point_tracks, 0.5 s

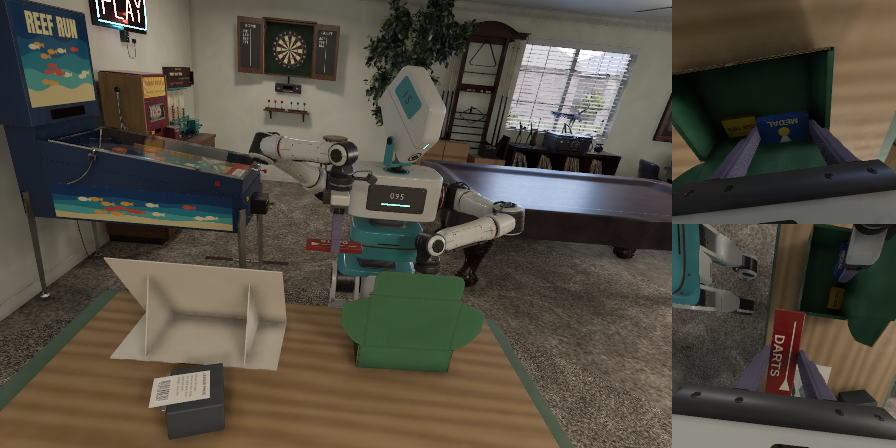R -3 56 1060, -9 92 38, 1 38 -92, 49. L 227 308 999, -8 99 11, 100 7 4, 89. Base. Camera 1548, 9 -92 -38
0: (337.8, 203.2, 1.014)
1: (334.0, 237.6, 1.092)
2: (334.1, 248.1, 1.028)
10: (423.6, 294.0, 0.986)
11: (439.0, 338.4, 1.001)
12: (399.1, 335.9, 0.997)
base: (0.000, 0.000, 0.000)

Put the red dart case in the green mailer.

0: (337.8, 203.0, 1.015)
1: (334.0, 238.1, 1.088)
2: (334.1, 247.1, 1.033)
10: (420.2, 309.8, 1.006)
11: (433.6, 353.1, 1.021)
12: (397.9, 350.9, 1.017)
